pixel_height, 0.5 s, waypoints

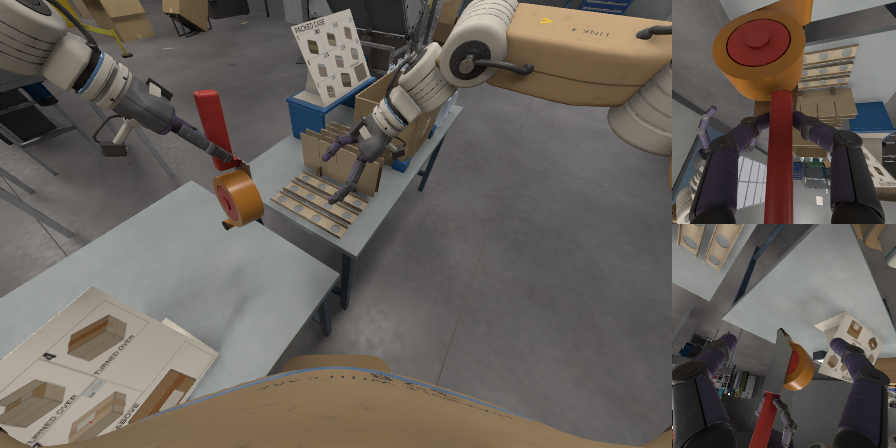R -12 313 370, -63 77 0, 13 11 -98, 104, tips 0 -60 146, 0 60 146. L -212 247 358, 45 83 32, -69 10 72, 15, tips 0 14 145, 0 -17 146. Base. Head 0 52. Camera 636, 0 79 61, 100 0 0

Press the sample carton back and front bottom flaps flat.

R314172327492516512501i500500500 L215105463483447453486t500473485i500543471 E499500
